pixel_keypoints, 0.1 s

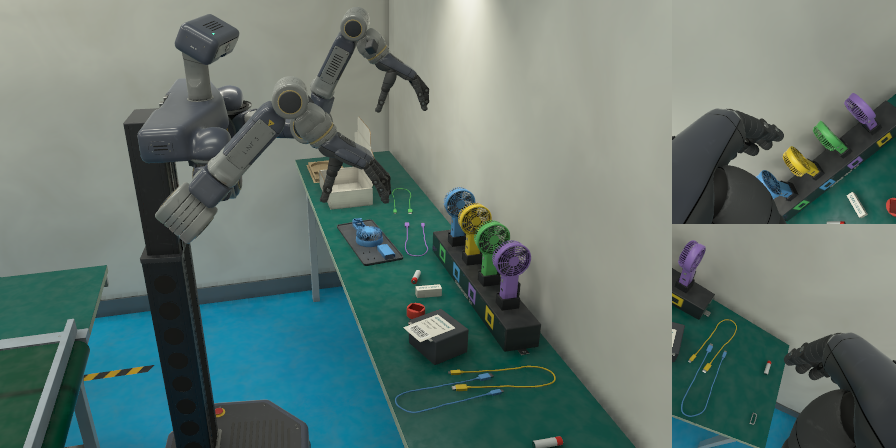R 36 -57 1265, 3 90 43, 100 -6 4, 96, tips 15 -12 123, 21 106 124, 4 106 125, -13 107 122, -28 104 102. L 168 -300 1623, 3 90 43, -100 6 -5, 96, tips 15 12 123, 21 -106 124, 4 -106 125, -13 -107 122, -28 -104 102. Base. Camera 1051, -4 -90 -43

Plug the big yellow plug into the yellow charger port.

R515370500488458500545453500 L565253500542326500586322500 B538449467
